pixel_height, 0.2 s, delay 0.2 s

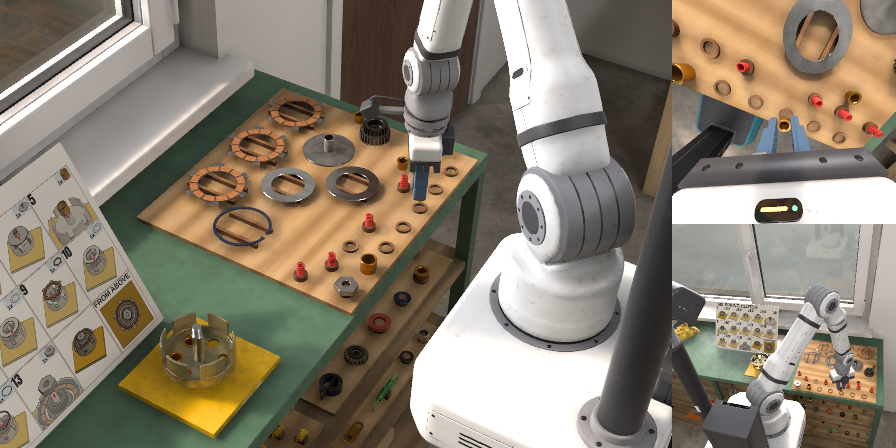R 157 1136 1377, -1 100 -1, 2 1 100, 18. Base. Camera 1192, 1 66 75, 100 -2 0

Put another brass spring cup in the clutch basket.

R387196089500500500492 B500500500
